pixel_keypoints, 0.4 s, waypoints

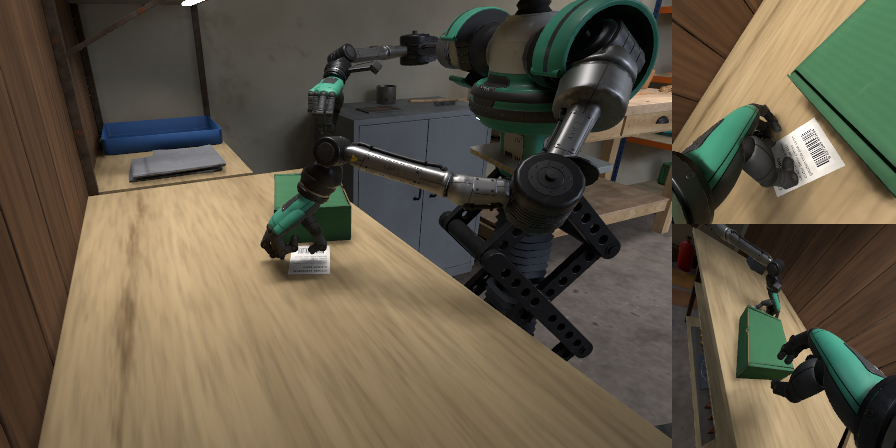R -17 -241 1114, -8 98 16, -30 13 -95, 32, tips 15 23 124, 23 70 125, 6 70 125, -10 40 66, -21 39 60. L -72 65 837, 18 90 40, 98 -17 -5, 28, tips 16 -17 106, 16 -76 108, 6 -44 75, -10 -40 66, -22 -39 60. Base. Camera 1241, -1 -92 -40

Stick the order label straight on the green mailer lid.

R496283500495358497489355503t500500500m500500500r500500500l500500500 L448470505473552505451558504t500500500i500499500m500500500r500500500l500500500 B500500500
